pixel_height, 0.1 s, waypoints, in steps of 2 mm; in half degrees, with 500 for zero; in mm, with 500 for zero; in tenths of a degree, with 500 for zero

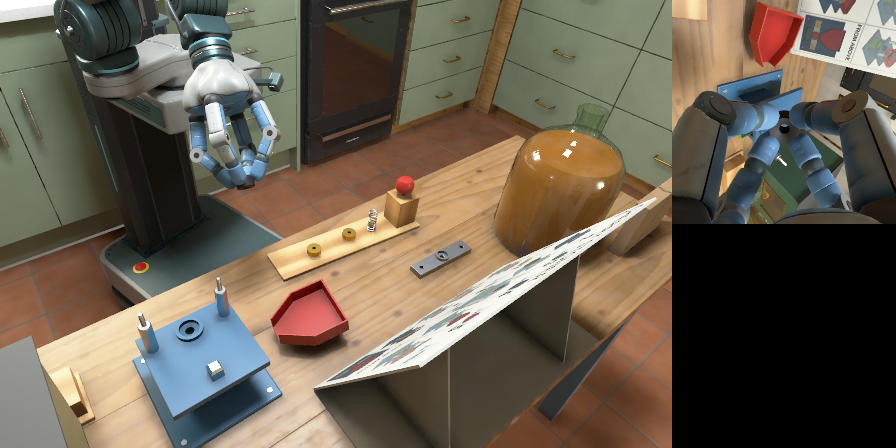R -113 395 547, 29 70 -65, -17 -63 -75, 20, tips 0 -19 157, 20 0 157, 0 20 157, -19 0 157. Base. Camera 1354, 3 66 75, 100 -5 0

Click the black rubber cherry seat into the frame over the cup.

R243173479501500499485t500503499i491500496m500491496r509500496 B568497443
